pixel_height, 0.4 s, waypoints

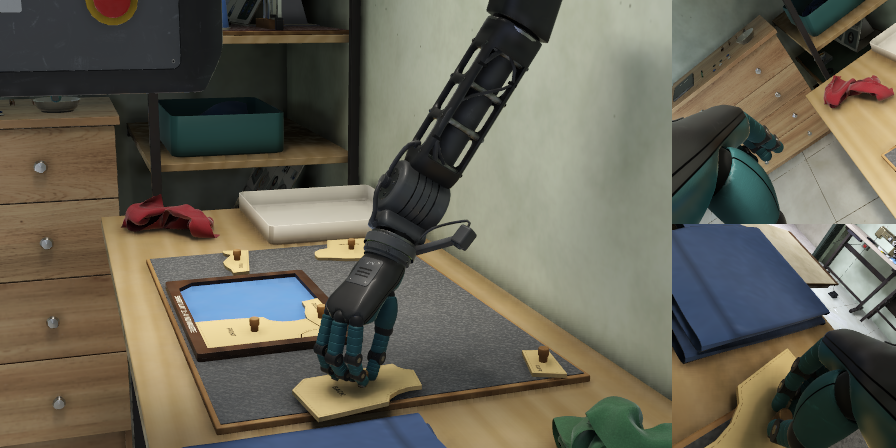R 38 441 994, 1 100 0, -67 1 -74, 6, tips 16 38 124, 21 60 123, 4 59 121, -12 69 122. L -424 146 1367, 0 100 0, 29 0 -96, 96, tips 15 12 123, 21 -106 124, 4 -106 125, -13 -107 122. Base. Camera 478, 0 25 97, 100 -1 0

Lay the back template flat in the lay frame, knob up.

R365346071500500500494t499506498i500497499m500497499r500500500 L055089332 B500500500
